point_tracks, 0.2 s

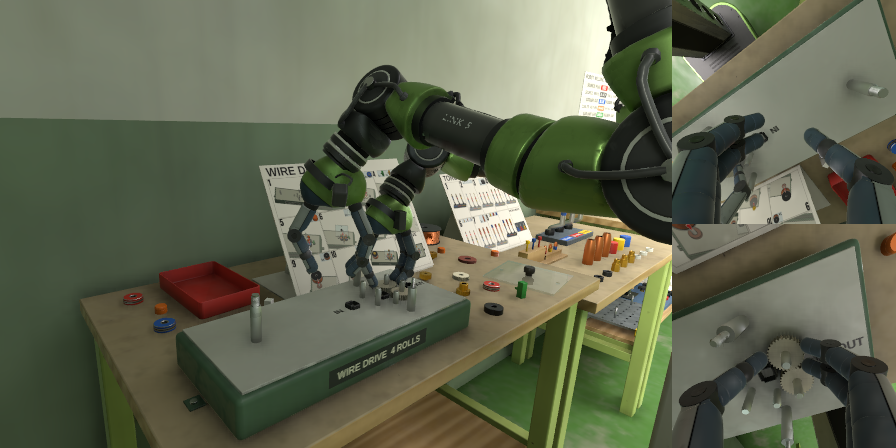R 91 98 766, -2 97 25, 91 -9 41, 33, tips 0 -25 145, 12 25 146, -12 25 146. L -6 57 606, -2 97 25, -100 -2 -2, 39, tips 0 29 145, 12 -28 147, -12 -28 147. Base. Camera 360, 3 -97 -24
0: (387.6, 212.6, 0.737)
1: (372.0, 278.6, 0.755)
2: (396.9, 274.5, 0.777)
3: (0.000, -0.025, 0.145)
4: (0.012, 0.025, 0.146)
5: (-0.012, 0.025, 0.146)
10: (332.6, 179.8, 0.576)
11: (310.4, 261.9, 0.605)
12: (351.4, 262.4, 0.607)
13: (0.000, 0.029, 0.145)
14: (0.012, -0.028, 0.147)
15: (-0.012, -0.028, 0.147)
base: (0.000, 0.000, 0.000)

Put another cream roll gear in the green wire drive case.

0: (392.1, 195.1, 0.746)
1: (375.5, 260.9, 0.762)
2: (401.3, 257.5, 0.785)
3: (0.000, -0.027, 0.146)
10: (301.3, 165.5, 0.554)
11: (279.2, 252.7, 0.577)
12: (321.9, 251.2, 0.588)
13: (0.000, 0.029, 0.146)
